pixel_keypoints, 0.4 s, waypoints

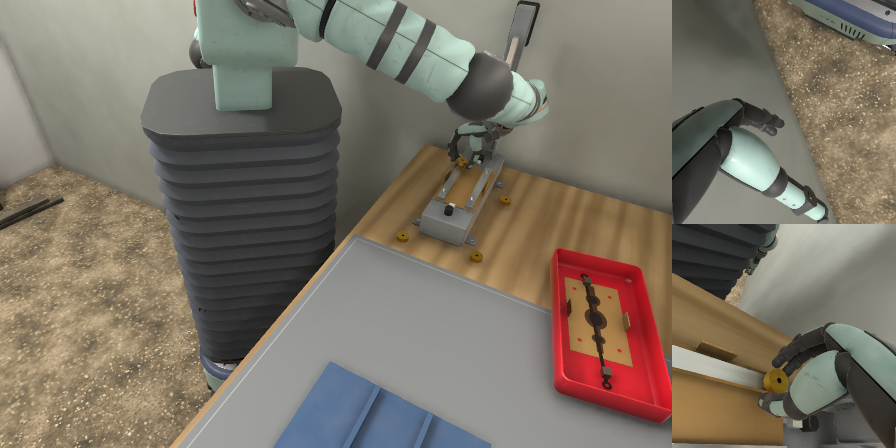R 289 -145 1014, -4 77 64, -57 -54 62, 29, tips 13 19 104, 20 60 105, 5 60 105. L -349 -144 1509, -75 38 55, -66 -49 -57, 81, tips 13 10 103, 18 -89 104, 3 -89 105. Base. Camera 1366, 3 -77 -64

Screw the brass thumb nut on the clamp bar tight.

R637330502635406510614400492t500500500i500500500m500500500 L420412501 B500500500
